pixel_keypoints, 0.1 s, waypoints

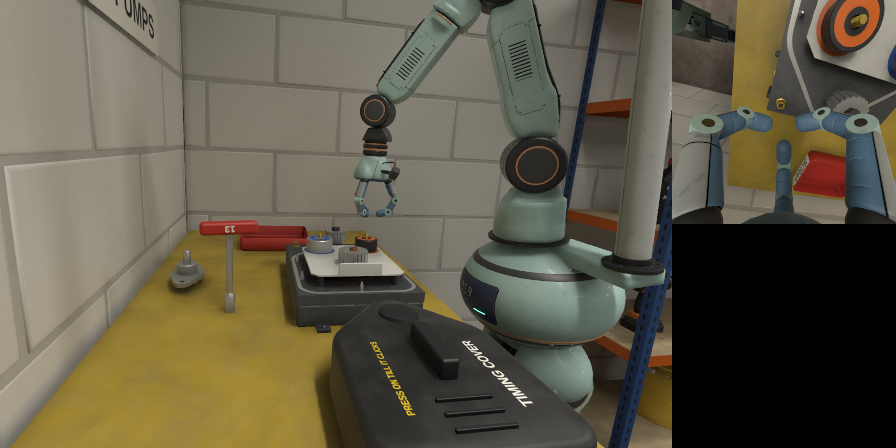R 84 -21 946, -6 98 21, -100 -8 5, 29, tips 0 -23 133, 20 11 133, -20 11 133. Base. Camera 1161, 5 -98 -21

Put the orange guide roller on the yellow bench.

R534398367540480371522478370t500501500i499500500m501500500 B499500500
